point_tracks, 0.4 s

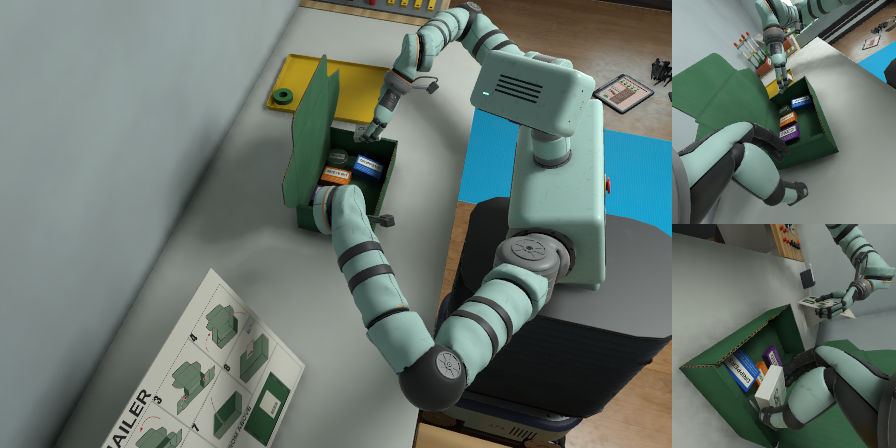R 77 -211 1281, -42 41 81, -34 76 -56, 37, tips 13 12 104, 18 60 105, 4 63 105. L 18 2 1085, 8 59 80, 16 79 -59, 40, tips 13 -13 104, 17 -66 105, 3 -66 105. Base. Camera 1812, 1 -60 -80
0: (395.3, 99.7, 1.184)
1: (372.3, 122.4, 1.297)
2: (364.7, 139.0, 1.265)
3: (0.013, 0.012, 0.104)
4: (0.018, 0.060, 0.105)
5: (0.004, 0.063, 0.105)
10: (339.6, 184.3, 0.988)
11: (346.8, 236.8, 1.067)
12: (341.6, 212.1, 1.103)
13: (0.013, -0.013, 0.104)
14: (0.017, -0.066, 0.105)
15: (0.003, -0.066, 0.105)
base: (0.000, 0.000, 0.000)

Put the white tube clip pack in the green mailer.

0: (389.0, 132.6, 1.144)
1: (366.5, 156.6, 1.254)
2: (360.5, 169.9, 1.230)
3: (0.014, 0.031, 0.101)
4: (0.018, 0.046, 0.101)
5: (0.004, 0.057, 0.103)
10: (339.6, 184.8, 0.988)
11: (346.8, 237.2, 1.067)
12: (341.6, 212.5, 1.102)
13: (0.012, -0.013, 0.104)
15: (0.003, -0.065, 0.105)
